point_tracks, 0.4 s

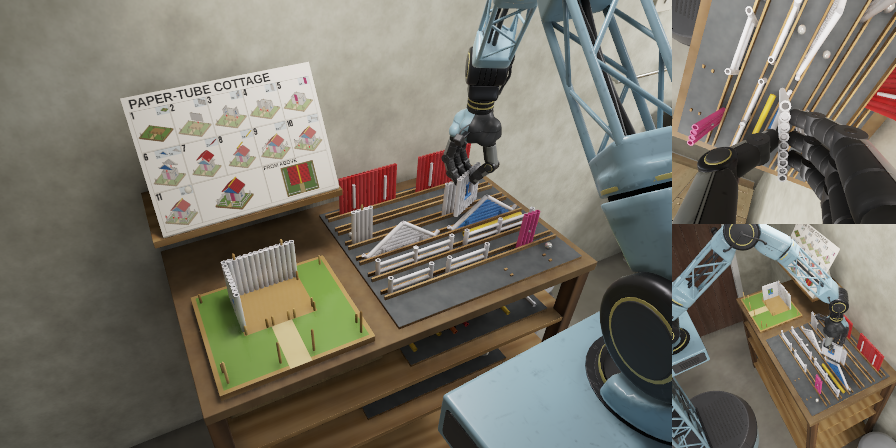R 336 -127 1255, 3 78 63, -75 -40 53, 6, tips 0 -17 176, 30 12 178, 0 13 178, -30 13 178. Base. Camera 870, -3 -79 -62
0: (475.1, 129.9, 1.180)
1: (472.8, 174.3, 1.248)
2: (463.4, 170.7, 1.262)
3: (0.000, -0.017, 0.176)
4: (0.030, 0.012, 0.178)
5: (0.000, 0.013, 0.178)
6: (-0.030, 0.013, 0.178)
base: (0.000, 0.000, 0.000)

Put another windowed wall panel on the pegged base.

0: (453.4, 137.0, 1.107)
1: (451.5, 183.0, 1.178)
2: (443.2, 181.2, 1.185)
3: (0.000, -0.003, 0.170)
4: (0.030, 0.005, 0.176)
5: (0.000, 0.006, 0.176)
6: (-0.030, 0.006, 0.175)
